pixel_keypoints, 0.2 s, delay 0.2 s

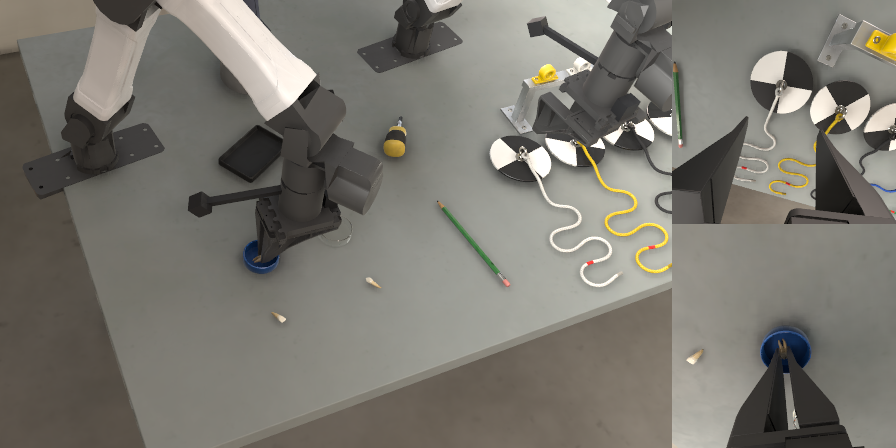R -99 41 1109, -13 62 77, -38 -75 54, 8. L 331 -159 1206, -17 60 78, 81 -36 45, 75. Camera 911, 11 -62 -77

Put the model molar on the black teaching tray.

R433438495428532497423515493
